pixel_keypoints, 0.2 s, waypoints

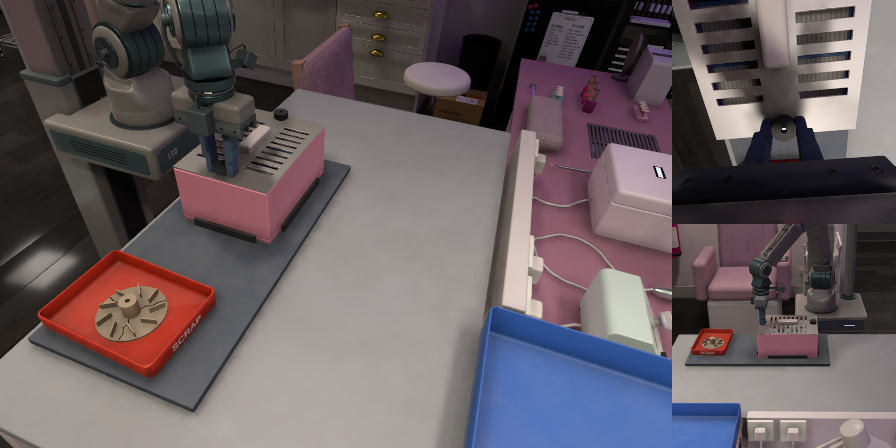R -181 -93 702, -4 76 65, 93 27 -25, 26. Base. Camera 1399, 5 -76 -65

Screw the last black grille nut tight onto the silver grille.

R377307502383408502390416503 B500500500
